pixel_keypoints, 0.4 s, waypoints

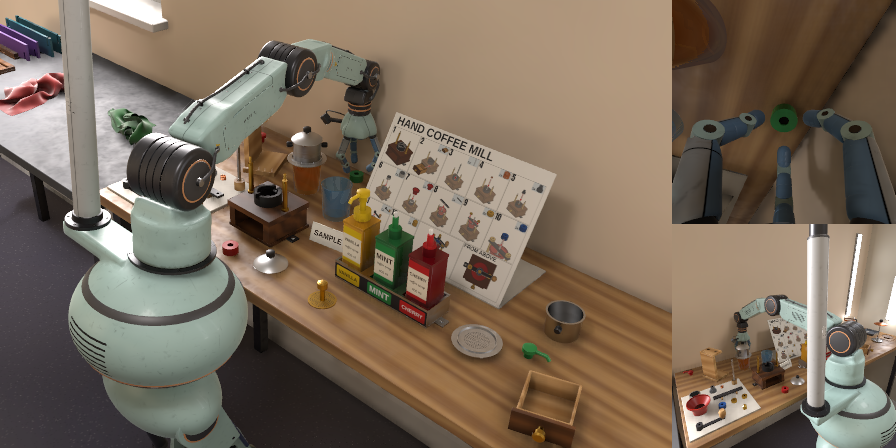R 55 -157 2110, -3 85 53, 76 -33 56, 51, tips 0 -33 147, 29 17 147, -29 17 146. Base. Camera 1036, 3 -85 -53

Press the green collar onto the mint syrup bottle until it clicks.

R522348501509417500531405502t500500500i500500500m499500500 B500500500
